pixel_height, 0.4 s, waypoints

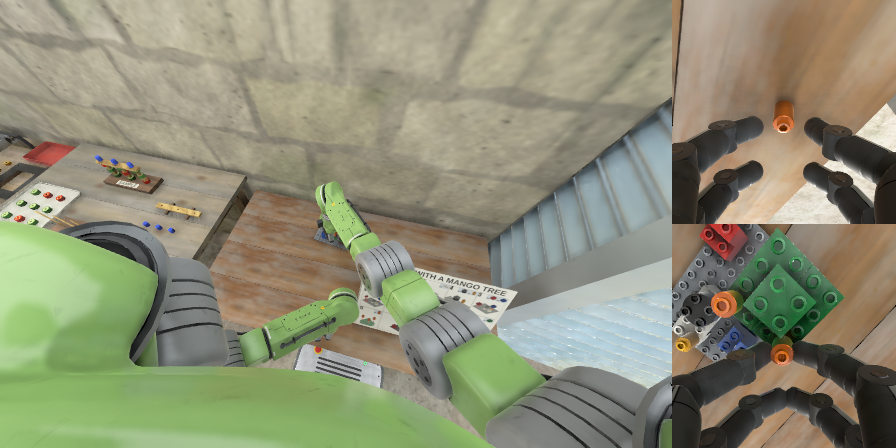R -16 788 443, 0 100 2, 41 2 -91, 10, tips 18 -14 146, 18 12 146, -18 7 144, -18 -4 143. L -65 861 121, -34 94 -5, 15 0 -99, 28, tips 19 21 147, 18 -23 147, -18 -23 147, -18 23 147. Base. Camera 895, 0 85 53, 100 0 0

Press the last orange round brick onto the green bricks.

R331234105499501500506t500497500i500504500m500504500r500497500 L317324026500500500472t500477493i500530489m500529490r500471490 B500501500
